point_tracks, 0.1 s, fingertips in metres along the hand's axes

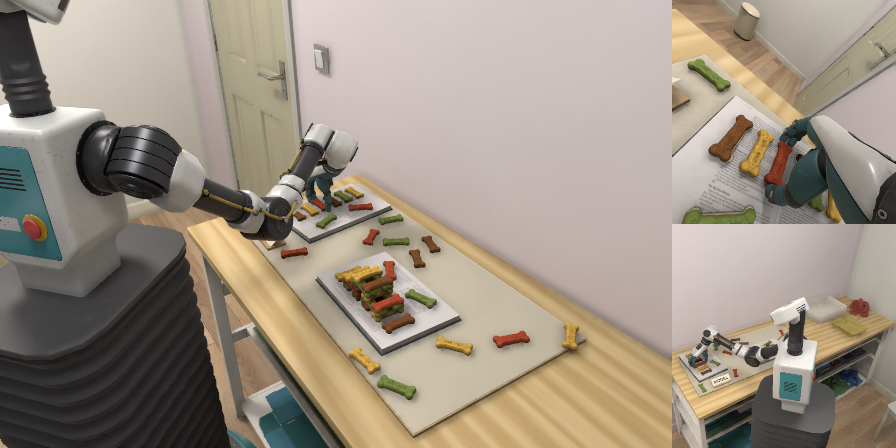R -46 -62 1480, 5 86 50, -57 -39 73, 64, tips 14 8 124, 24 87 125, 7 88 125, -10 43 56, -22 42 50. Base. Camera 734, -5 -86 -51
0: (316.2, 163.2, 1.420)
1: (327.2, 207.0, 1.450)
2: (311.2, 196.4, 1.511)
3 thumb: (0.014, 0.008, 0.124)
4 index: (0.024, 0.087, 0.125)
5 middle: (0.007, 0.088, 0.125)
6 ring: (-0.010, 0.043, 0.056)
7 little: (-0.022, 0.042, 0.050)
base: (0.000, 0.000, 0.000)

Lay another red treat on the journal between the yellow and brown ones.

0: (316.2, 163.1, 1.419)
1: (325.8, 206.0, 1.455)
2: (312.6, 197.2, 1.505)
3 thumb: (0.014, 0.011, 0.124)
4 index: (0.024, 0.084, 0.125)
5 middle: (0.007, 0.086, 0.125)
6 ring: (-0.010, 0.044, 0.055)
7 little: (-0.021, 0.042, 0.051)
